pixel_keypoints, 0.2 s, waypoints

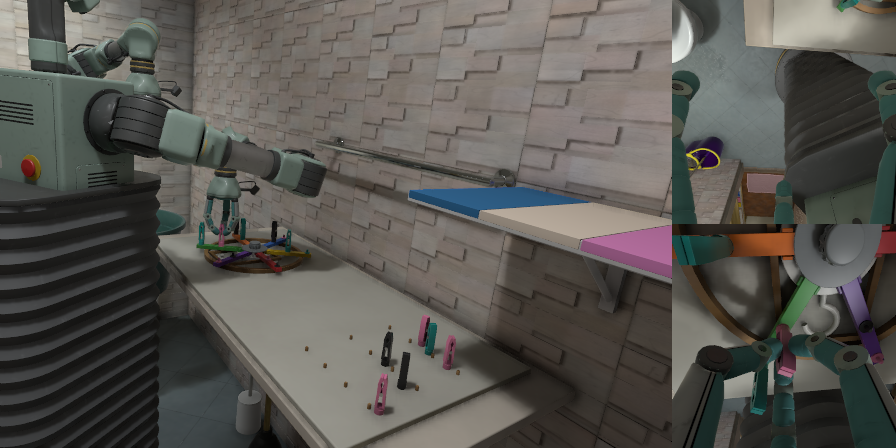R -317 16 1256, -11 98 17, 3 18 -98, 8, tips 0 -10 145, 12 6 146, -12 6 147. L -519 -248 1210, -10 96 25, 93 18 -33, 142, tips 0 82 147, 71 -41 147, -71 -41 147. Base. Camera 1279, 10 -96 -25

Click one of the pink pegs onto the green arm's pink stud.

R389449502386513499385515505t500513493i473491483m528490482 L307292501 B500500500
